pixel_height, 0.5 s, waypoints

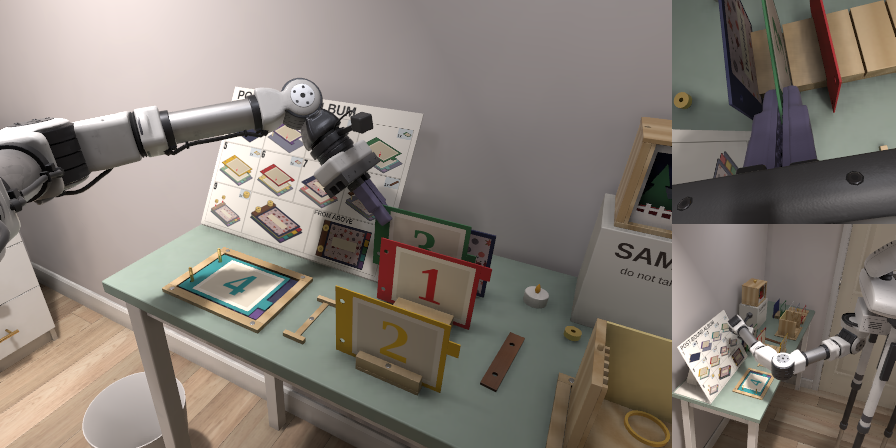R 80 333 637, 62 70 -36, -50 -1 -87, 2. Base. Camera 468, 0 48 88, 100 -1 0

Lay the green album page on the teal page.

R298185156500500500499 B500500500
